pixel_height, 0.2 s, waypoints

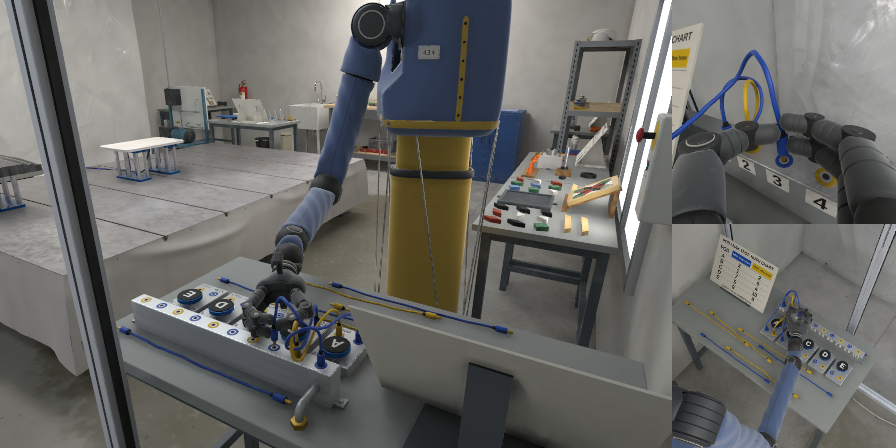R -125 482 736, -2 13 -99, -99 10 3, 2, tips 0 -16 159, 15 4 159, -15 14 161. Base. Camera 605, 0 34 94, 100 0 0

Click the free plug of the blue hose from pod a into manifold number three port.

R271329119500500500498t500508496i500495498m500492496 B500500500
